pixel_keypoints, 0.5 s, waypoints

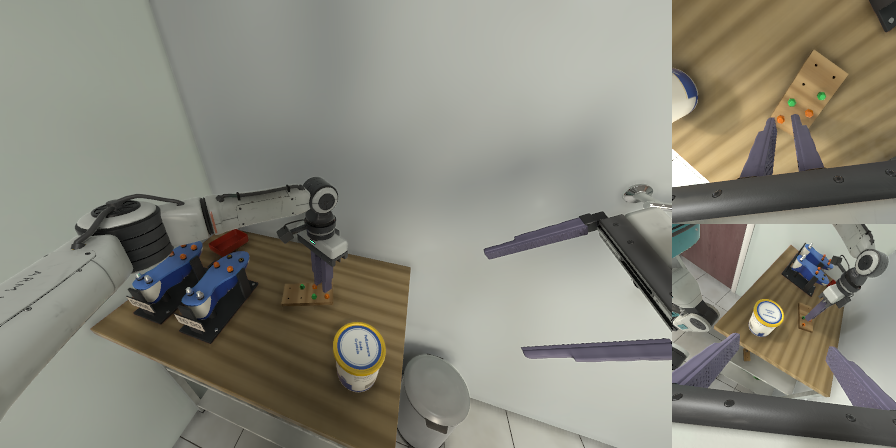R 250 102 325, -73 37 57, 3 -82 58, 128. L -35 157 607, 0 83 55, -68 -41 61, 23. Base. Camera 536, 0 -83 -55

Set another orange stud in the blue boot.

R798575500 L489540510484584508495598510 B500500500
